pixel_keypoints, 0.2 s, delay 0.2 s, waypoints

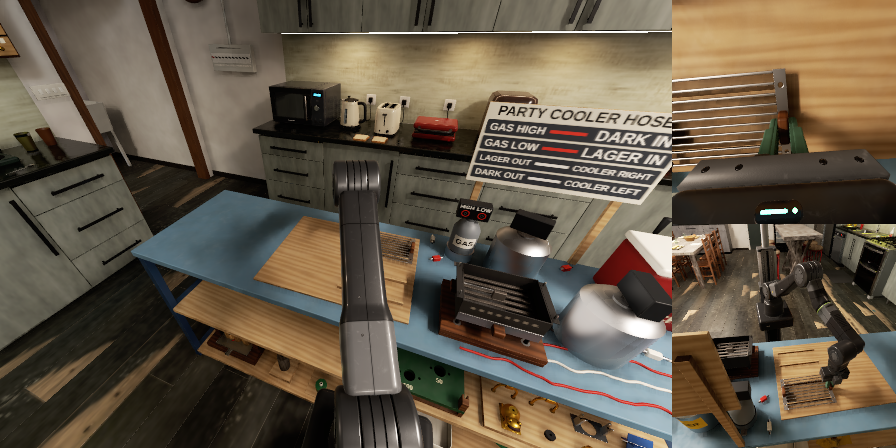R 92 48 1052, 0 82 58, -95 -19 26, 14. Base. Camera 1517, 0 -81 -58

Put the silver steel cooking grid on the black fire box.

R524467477524506481519505478 B500500500
